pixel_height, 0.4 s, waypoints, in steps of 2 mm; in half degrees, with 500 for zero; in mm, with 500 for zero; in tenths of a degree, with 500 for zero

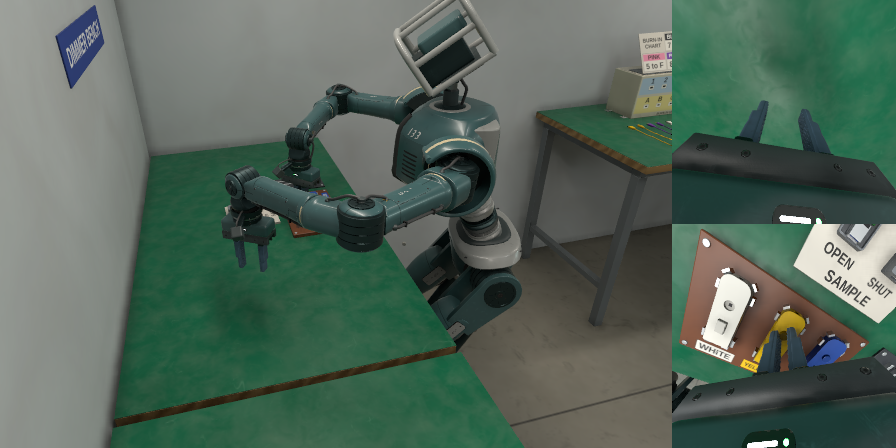R -120 720 1371, -1 100 0, -86 -1 51, 11. L -209 666 973, -1 100 0, -95 -1 31, 44. Base. Camera 1560, -1 50 87, 100 2 0

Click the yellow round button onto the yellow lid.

R301202421500500500497 L251263447500500500500 B500500500
